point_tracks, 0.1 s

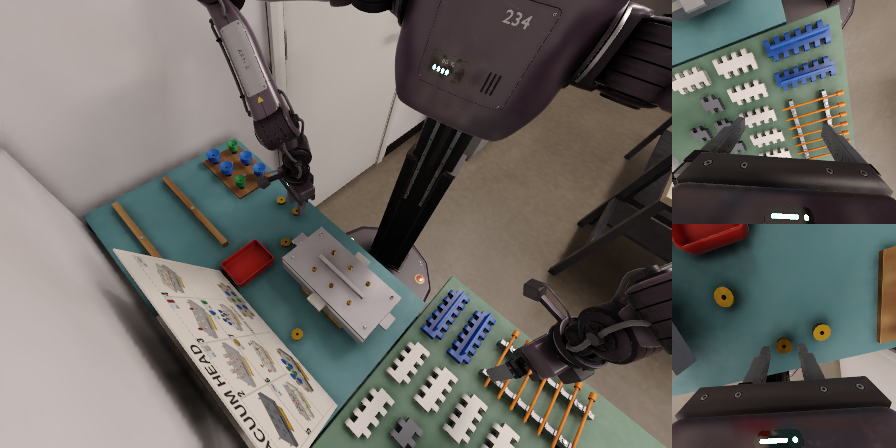R -112 -52 868, -9 55 83, -58 -71 41, 40. L 331 245 547, -10 55 83, 92 -28 29, 110. Base. Camera 740, 9 -55 -83
0: (295.0, 176.0, 0.768)
1: (301.3, 211.9, 0.856)
2: (290.2, 197.6, 0.880)
10: (568.0, 344.6, 0.448)
11: (545.2, 345.1, 0.566)
12: (491.4, 374.6, 0.529)
base: (0.000, 0.000, 0.000)

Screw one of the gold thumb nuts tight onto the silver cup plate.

0: (295.0, 179.7, 0.780)
1: (301.2, 214.8, 0.868)
2: (290.3, 200.6, 0.892)
10: (567.8, 344.8, 0.448)
11: (545.1, 345.3, 0.566)
12: (491.3, 374.7, 0.529)
